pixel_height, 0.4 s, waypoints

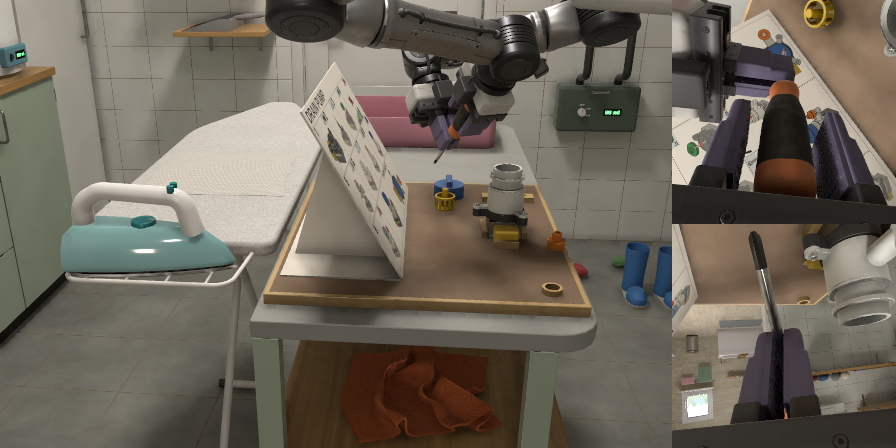R 193 347 1243, 21 74 -64, 95 1 33, 5. L 213 288 1183, -24 72 65, 23 69 -68, 46. Base. Camera 523, -1 38 93, 100 1 0

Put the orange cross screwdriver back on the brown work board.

R447139176500499500495 L474100264496500499500 B500500500
